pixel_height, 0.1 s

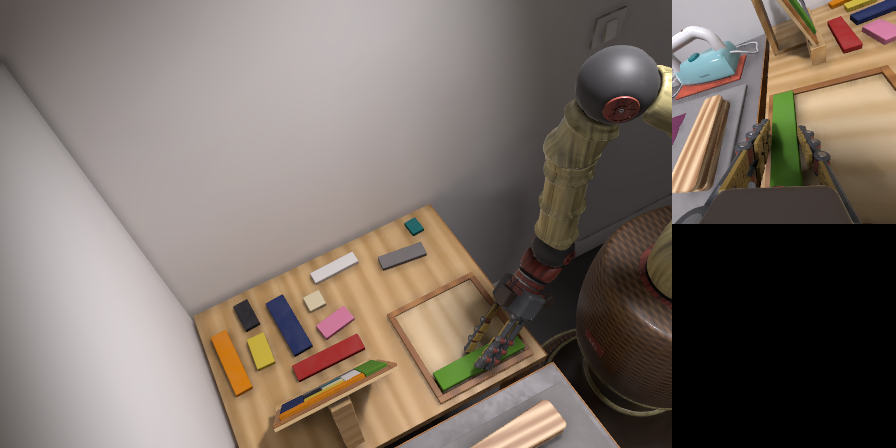R 139 1192 527, -56 67 -49, -40 29 87, 42. Base. Camera 1239, -12 79 60, 99 14 0

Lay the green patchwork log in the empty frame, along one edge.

R478353044500500500492 B500500500
